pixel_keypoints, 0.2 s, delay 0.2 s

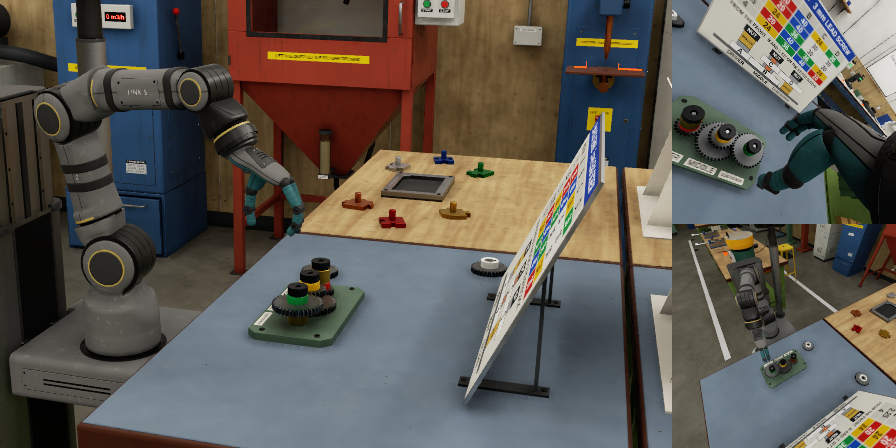R -92 -2 1364, -1 96 29, 86 16 -48, 61, tips 12 3 104, 20 76 105, 5 76 105. Base. Camera 558, 1 -96 -29

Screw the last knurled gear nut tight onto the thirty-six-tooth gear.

R429364499406478500453493498t500500500i500500500m500500500 B500500500
